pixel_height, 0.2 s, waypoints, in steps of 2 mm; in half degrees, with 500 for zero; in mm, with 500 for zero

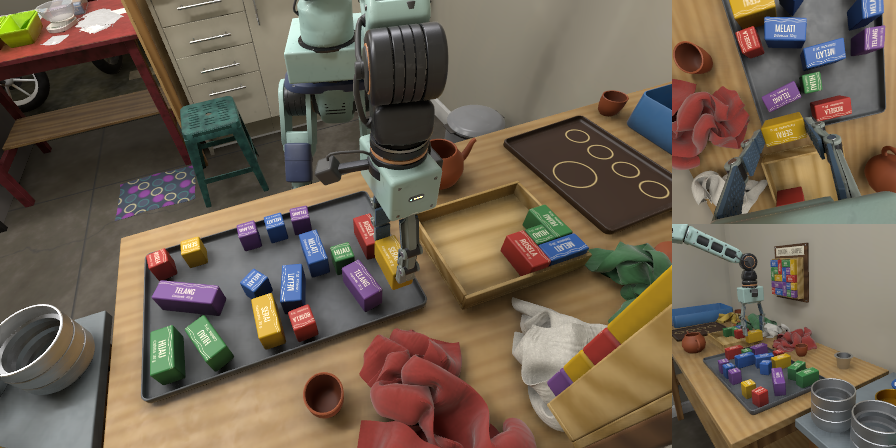R 49 444 329, 0 100 -1, -33 1 94, 69. Camera 1352, -6 75 65, 100 8 0

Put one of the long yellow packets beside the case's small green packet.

R403237463501487500497
